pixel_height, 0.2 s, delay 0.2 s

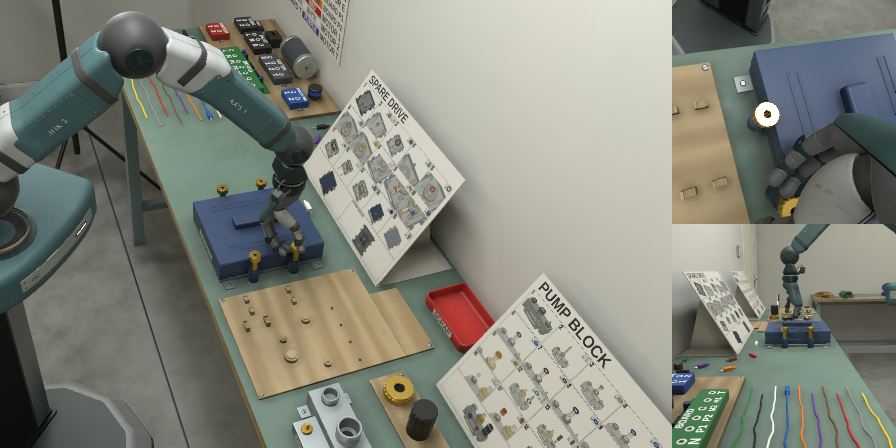R 39 1029 1054, 50 80 -33, -67 60 44, 27, tips 15 26 125, 24 68 125, 8 67 125. Base. Camera 1109, 8 67 74, 99 -12 0

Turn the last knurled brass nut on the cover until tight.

R292240079499607499501t500500500i500500500m498502502 B500500501
